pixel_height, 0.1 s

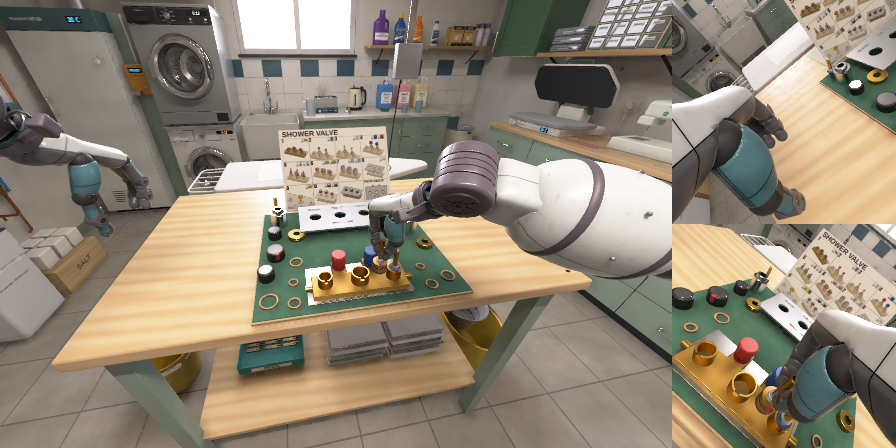R 103 352 442, -5 100 7, -42 -8 90, 0, tips 20 42 153, 25 68 155, 9 55 85. L -412 245 419, 0 100 1, 0 1 -100, 75, tips 21 -11 154, 30 -105 155, 6 -106 154. Base. Head -10 33. Camera 481, 0 55 84, 100 0 0

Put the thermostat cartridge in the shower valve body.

R377241146500500500500t503517495i503484494m500500497 L123211236500500500501t500500500i500500500m500500500 B500500500 E500501
